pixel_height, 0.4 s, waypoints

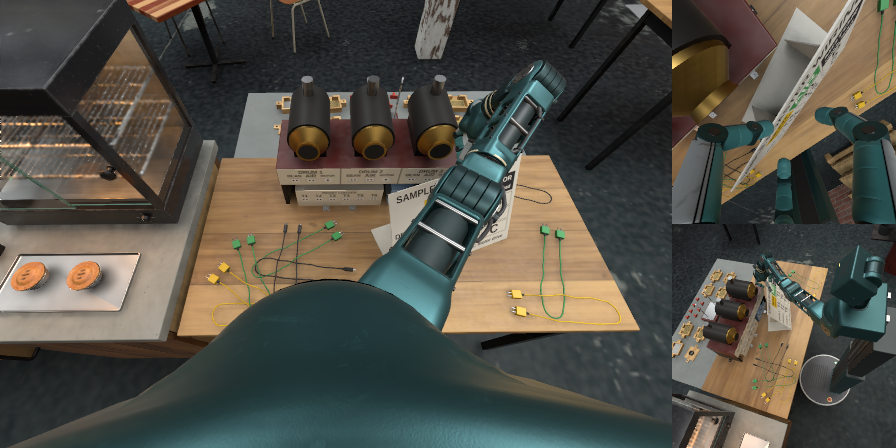R 333 542 491, 4 99 -11, 35 -11 -93, 64, tips 0 -22 148, 43 25 153, -43 25 153. Base. Head -3 60. Camera 852, 0 87 50, 100 0 0

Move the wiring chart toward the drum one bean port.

R464165300500500500509t500488505i500500500m500500500 B500500500
